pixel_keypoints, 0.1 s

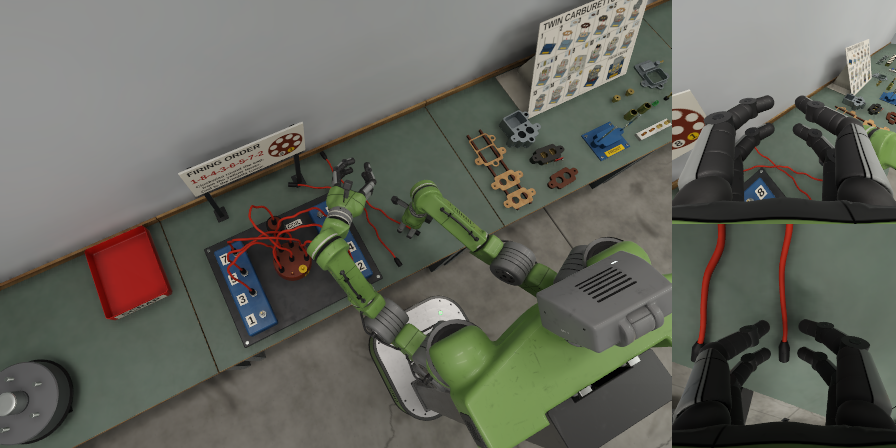R 252 3 1400, -2 32 95, 50 -81 29, 31, tips 18 -23 146, 18 24 146, -18 24 146, -18 -25 146. L 56 -140 1046, 29 -78 55, 95 30 -8, 22, tips 19 19 147, 18 -19 146, -18 -19 147, -18 19 147. Base. Camera 1354, 3 -32 -95

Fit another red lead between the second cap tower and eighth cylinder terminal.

R578484512568509512574495510t500504500i500496500m500496500r500504500 L508470500528421500513414500i500500500m500500500r500501500 B500500500
